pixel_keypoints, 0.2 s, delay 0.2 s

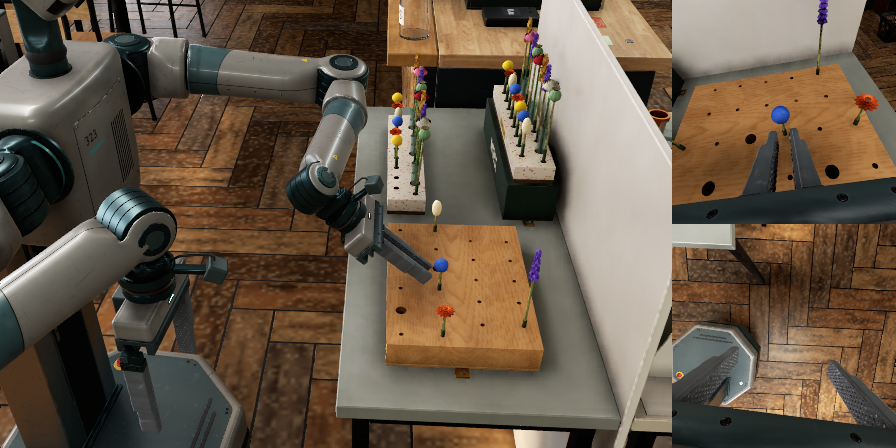R -222 211 978, 1 81 58, -17 58 -80, 128. L 156 84 1315, 75 56 34, -7 59 -81, 17. Base. Camera 926, -1 -81 -58

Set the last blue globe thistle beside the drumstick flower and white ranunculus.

R320635500352675500314799500 L551529510 B500500500
